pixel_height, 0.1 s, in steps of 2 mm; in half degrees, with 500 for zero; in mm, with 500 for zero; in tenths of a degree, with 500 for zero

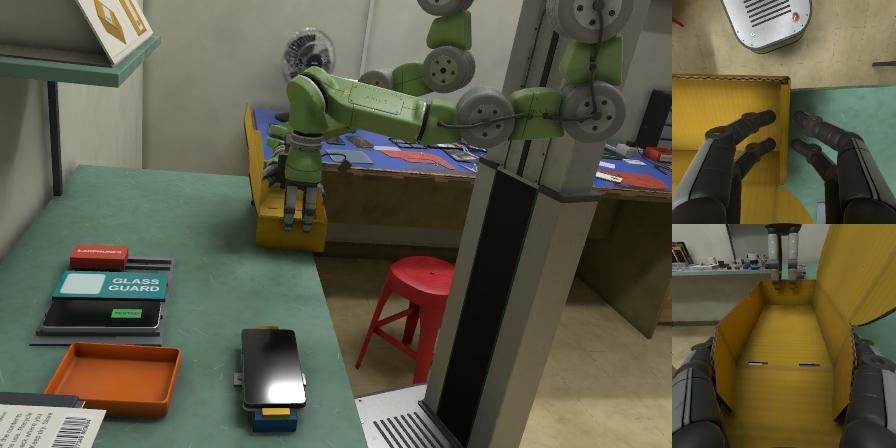R -51 467 1270, 16 30 -94, -99 0 -17, 126, tips 18 -77 145, 18 76 146, -18 75 145, -18 -76 145. L -19 435 1053, 0 100 0, 9 0 -100, 19, tips 19 18 147, 18 -17 146, -18 -17 146, -18 17 147. Base. Camera 1336, 5 38 92, 99 -13 0

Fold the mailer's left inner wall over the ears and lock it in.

R287196435500500500500t500501500i500498501m500501500r500500500 L296216456t500499499i500500500m500500500r500500499 B500500500
